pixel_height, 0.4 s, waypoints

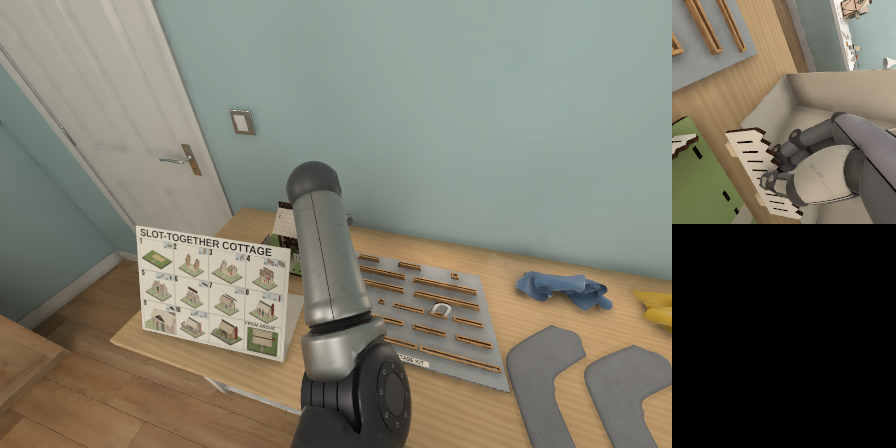R -85 541 476, -31 95 8, -25 0 -97, 0, tips 13 33 105, 20 46 105, 7 45 105, -9 36 47. Base. Head -75 40. Camera 640, 0 64 76, 100 0 0

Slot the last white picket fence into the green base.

R308258091t502515494i498494497m498492496r500500500 B499500500 E501500
